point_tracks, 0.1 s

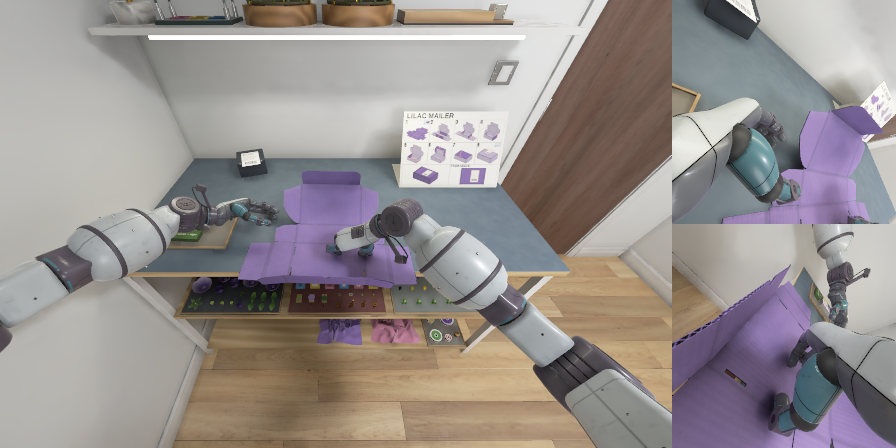R 45 96 787, -1 44 90, -100 -4 1, 30, tips 24 23 133, 24 93 135, 9 54 93. L -230 -24 836, 95 31 10, -3 39 -92, 70, tips 21 -12 153, 30 -103 155, 6 -103 154. Base. Head 0 45. Camera 1447, 0 -71 -70
0: (351.3, 238.0, 0.680)
1: (356.4, 252.7, 0.787)
2: (341.1, 252.1, 0.788)
3: (0.024, 0.023, 0.133)
4: (0.024, 0.093, 0.135)
5: (0.009, 0.054, 0.093)
10: (234.4, 205.1, 0.825)
11: (264.8, 221.0, 0.795)
12: (272.2, 211.5, 0.878)
13: (0.021, -0.012, 0.153)
14: (0.030, -0.103, 0.155)
15: (0.006, -0.103, 0.154)
base: (0.000, 0.000, 0.000)
head: (0.002, 0.784)

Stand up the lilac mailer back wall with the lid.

0: (349.9, 242.3, 0.693)
1: (356.5, 256.2, 0.800)
2: (340.1, 255.8, 0.801)
3: (0.026, 0.023, 0.134)
4: (0.023, 0.101, 0.140)
5: (0.009, 0.055, 0.093)
10: (246.0, 205.6, 0.829)
11: (276.6, 221.5, 0.799)
12: (282.9, 212.0, 0.882)
13: (0.021, -0.013, 0.153)
14: (0.030, -0.102, 0.155)
head: (0.000, 0.784)
